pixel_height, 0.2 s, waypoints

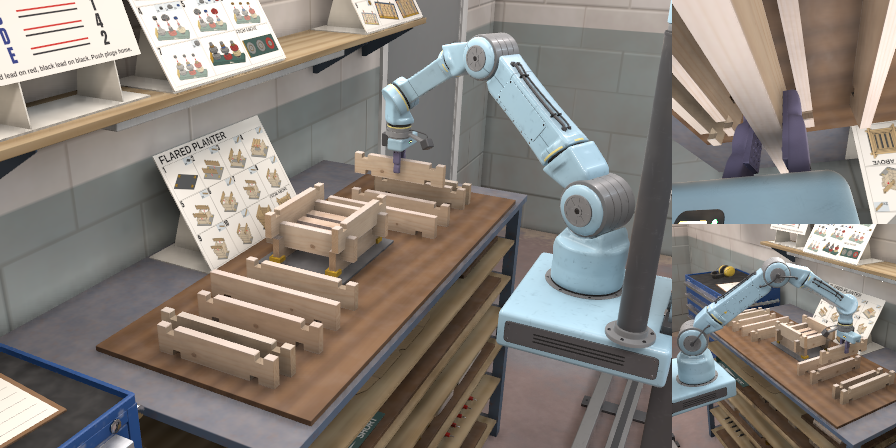R 166 651 1942, 0 100 0, -49 0 -87, 16. Base. Camera 795, 0 39 92, 100 0 0

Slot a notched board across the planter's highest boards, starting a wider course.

R386163164500501500484 B500500500
